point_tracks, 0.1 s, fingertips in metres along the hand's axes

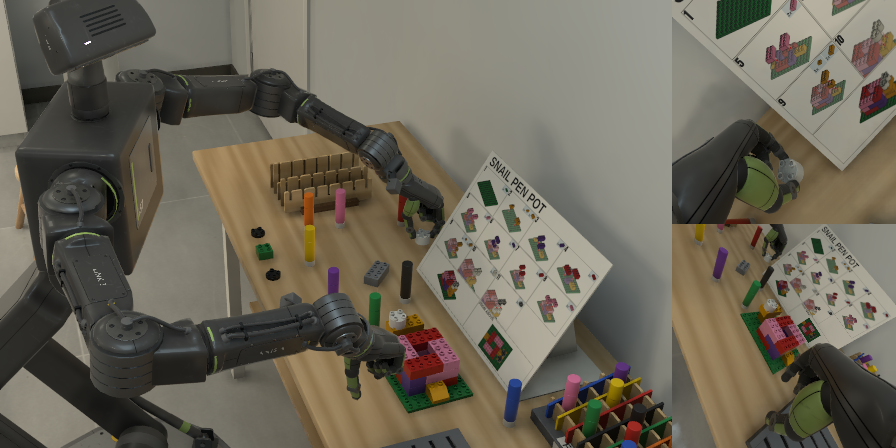R 51 253 1485, -1 84 54, 62 -42 67, 27, tips 15 18 125, 15 76 125, 7 43 74, -10 40 66, -21 39 59. L 186 19 1977, -2 84 54, -99 4 -10, 14, tips 15 -27 124, 16 -67 125, 6 -44 67, -10 -40 59, -21 -40 54. Base. Camera 1143, 2 -84 -54
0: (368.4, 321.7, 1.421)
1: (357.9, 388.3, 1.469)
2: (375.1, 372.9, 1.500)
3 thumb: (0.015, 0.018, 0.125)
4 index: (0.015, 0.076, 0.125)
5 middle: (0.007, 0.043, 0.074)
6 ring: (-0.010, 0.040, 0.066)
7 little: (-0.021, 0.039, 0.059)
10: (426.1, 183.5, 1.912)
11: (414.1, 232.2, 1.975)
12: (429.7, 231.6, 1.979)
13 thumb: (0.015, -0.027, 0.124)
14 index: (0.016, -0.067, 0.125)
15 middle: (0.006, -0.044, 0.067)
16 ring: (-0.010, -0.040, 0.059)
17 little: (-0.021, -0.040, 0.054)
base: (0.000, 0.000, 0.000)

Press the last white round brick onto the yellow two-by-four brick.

0: (368.3, 321.7, 1.421)
1: (357.7, 388.3, 1.469)
2: (375.0, 372.8, 1.500)
3 thumb: (0.015, 0.017, 0.125)
6 ring: (-0.010, 0.041, 0.065)
10: (427.8, 159.8, 1.872)
11: (419.1, 210.4, 1.935)
12: (428.5, 210.2, 1.937)
13 thumb: (0.017, -0.049, 0.117)
14 index: (0.019, -0.044, 0.117)
15 middle: (0.006, -0.044, 0.065)
16 ring: (-0.010, -0.041, 0.058)
17 little: (-0.021, -0.040, 0.052)
